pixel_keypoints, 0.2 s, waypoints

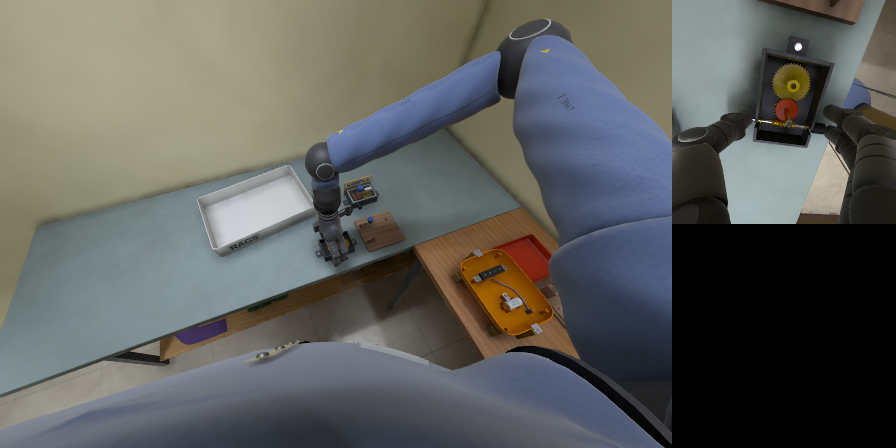R -20 75 860, 2 59 81, 47 71 -53, 94, tips 0 -52 179, 15 61 178, -15 67 178. Base. Head 3 57. Camera 1615, 0 -55 -84

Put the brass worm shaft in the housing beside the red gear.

R492500500487515495500547504t500503500i500500500m500496501 E501499
